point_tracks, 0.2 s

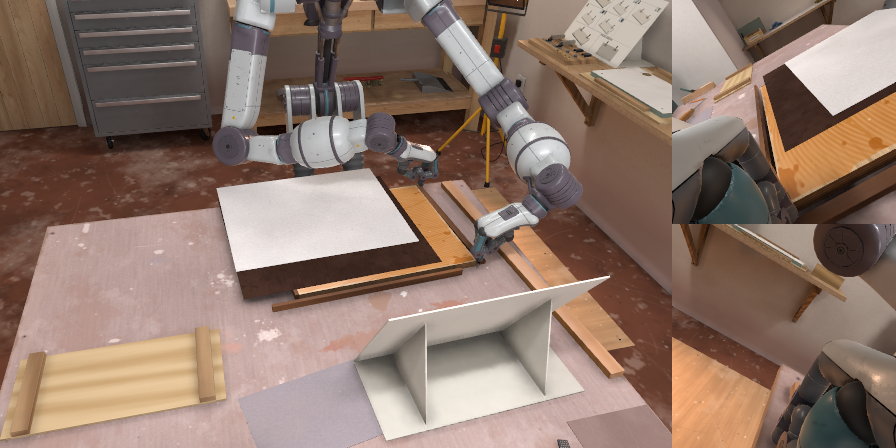R 256 -127 1748, 12 75 65, 97 -24 9, 0, tips 29 54 100, 26 61 154, 9 54 93. L 367 81 1444, -17 79 59, 93 -6 35, 0, tips 29 -54 100, 26 -59 153, 9 -54 93. Base. Camera 1678, 2 -82 -57
0: (417.9, 148.5, 1.670)
1: (415.9, 182.1, 1.747)
2: (422.2, 180.6, 1.749)
3: (0.029, 0.054, 0.100)
4: (0.026, 0.061, 0.154)
5: (0.009, 0.054, 0.093)
10: (496.9, 217.4, 1.373)
11: (484.3, 255.1, 1.448)
12: (477.5, 255.7, 1.441)
13: (0.029, -0.054, 0.100)
14: (0.026, -0.059, 0.153)
15: (0.009, -0.054, 0.093)
base: (0.000, 0.000, 0.000)

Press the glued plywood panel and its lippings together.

0: (417.5, 148.8, 1.668)
1: (415.5, 182.3, 1.746)
2: (421.8, 180.8, 1.747)
3: (0.030, 0.055, 0.100)
4: (0.026, 0.060, 0.154)
5: (0.008, 0.054, 0.092)
10: (496.1, 218.3, 1.375)
11: (483.5, 255.9, 1.449)
12: (476.8, 256.5, 1.442)
13: (0.030, -0.055, 0.100)
14: (0.026, -0.060, 0.153)
15: (0.009, -0.055, 0.093)
